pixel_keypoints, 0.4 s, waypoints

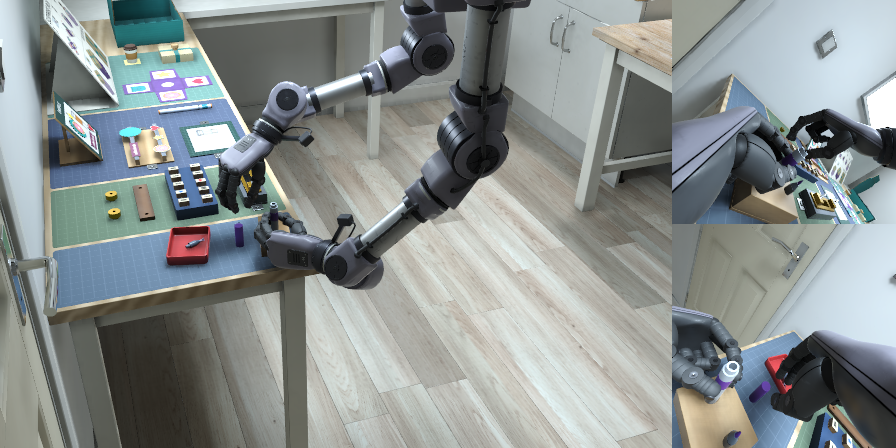R -189 -40 1507, -13 90 42, -74 19 -64, 19, tips 15 30 124, 22 64 126, 5 64 125, -11 40 66, -27 38 59. L -121 -11 1484, -34 -50 79, 94 -17 29, 10, tips 15 -34 124, 21 -58 125, 5 -59 124, -12 -43 55, -28 -40 51. Base. Camera 854, 1 -85 -53

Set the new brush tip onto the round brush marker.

R432377501443453509425463510t500500500i500500500r500500500l500500499 L456539500443489499434492501t504473489i499514495m500511495r500501501l500501501
